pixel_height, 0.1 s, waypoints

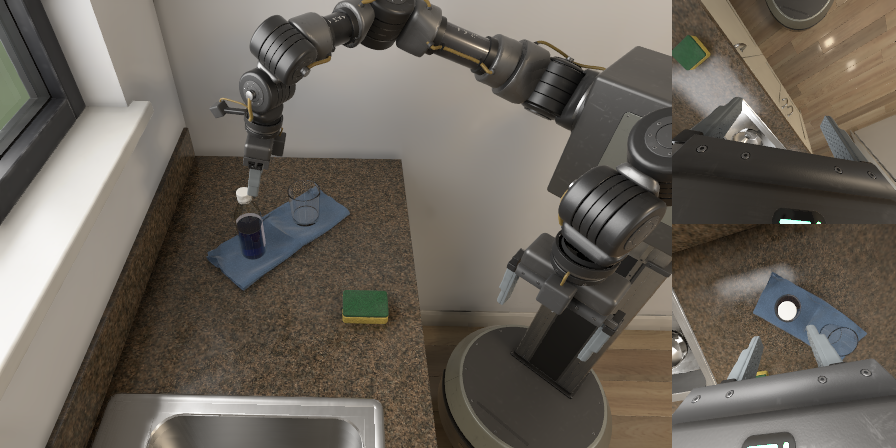R -158 610 723, -21 98 0, 2 0 100, 62. L 285 543 347, 0 100 0, 69 0 -72, 110. Camera 850, 0 72 70, 100 -1 0

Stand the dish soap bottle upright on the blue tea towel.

R281179249500500500500 L543320308500500500500
